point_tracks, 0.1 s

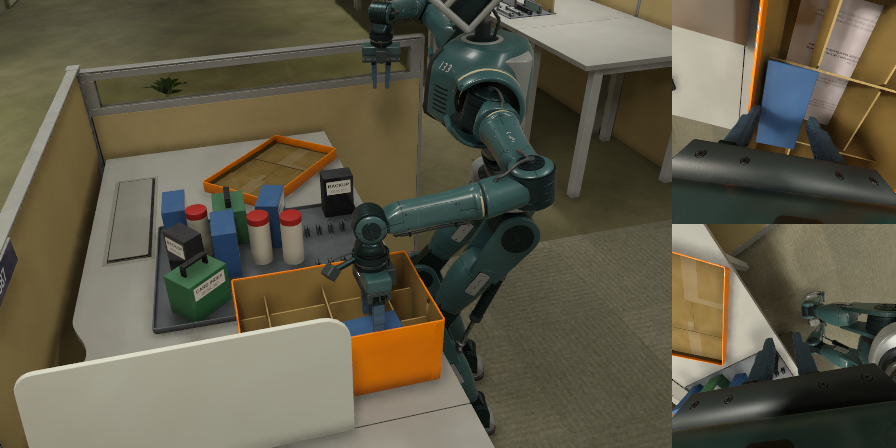R 136 -424 1848, 3 84 54, 100 0 -6, 26. L 72 184 1193, 6 89 45, -23 -43 87, 65. Base. Camera 949, -4 -85 -53
0: (380.2, 43.3, 1.784)
1: (372.4, 83.1, 1.849)
2: (387.6, 82.8, 1.847)
10: (370.0, 264.5, 1.139)
11: (365.9, 305.3, 1.230)
12: (378.1, 329.8, 1.156)
base: (0.000, 0.000, 0.000)

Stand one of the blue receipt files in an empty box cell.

0: (380.2, 43.2, 1.784)
1: (372.4, 83.0, 1.850)
2: (387.6, 82.8, 1.847)
10: (367.1, 246.2, 1.129)
11: (363.5, 288.6, 1.221)
12: (374.4, 312.5, 1.146)
